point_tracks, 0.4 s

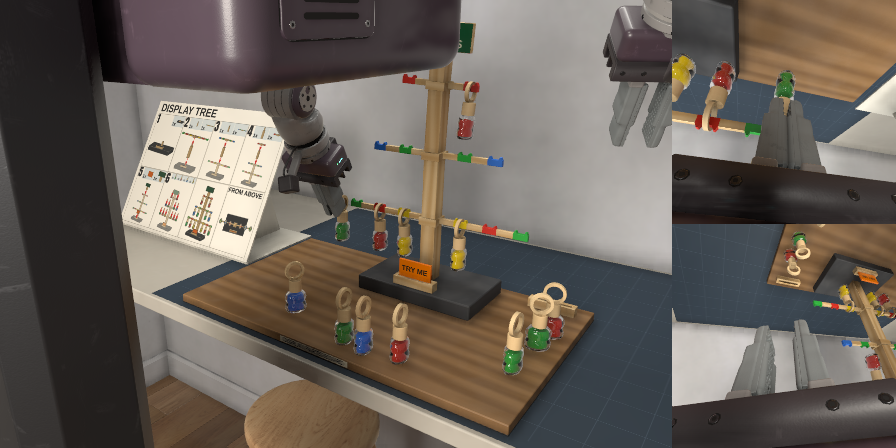R 304 -96 594, 7 65 75, -99 -6 15, 21. L -3 -31 995, 29 68 67, -82 -18 54, 4. Base. Camera 432, -1 -95 -32
0: (678.2, 19.9, 0.504)
1: (656.7, 129.1, 0.591)
2: (613.3, 127.6, 0.597)
10: (310.8, 150.5, 0.914)
11: (327.4, 203.7, 1.001)
12: (339.3, 206.0, 0.988)
base: (0.000, 0.000, 0.000)

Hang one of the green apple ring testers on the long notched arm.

0: (678.9, 19.9, 0.503)
1: (657.3, 129.3, 0.590)
2: (613.9, 127.8, 0.596)
10: (310.9, 147.5, 0.926)
11: (330.0, 200.8, 1.011)
12: (339.4, 202.8, 0.999)
